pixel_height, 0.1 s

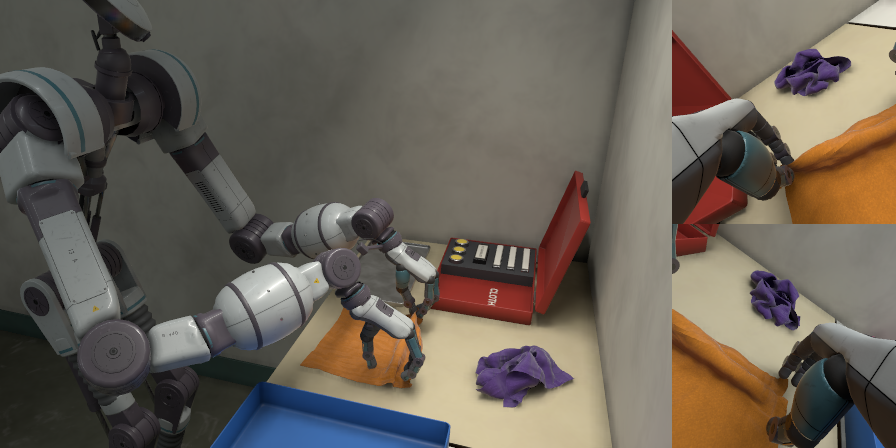R 114 755 1037, 0 100 0, 95 0 -32, 57, tips 20 19 152, 31 96 155, 5 96 155. L 197 745 1254, 3 100 -1, -95 3 32, 0, tips 23 -53 152, 31 -71 154, 6 -64 152. Base. Camera 802, 0 38 92, 100 0 0

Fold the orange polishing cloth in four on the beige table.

R389366042500500500499t501501501i499499500m500500500 L415308057500500500501t503469484i498525489m501506497 B500500500
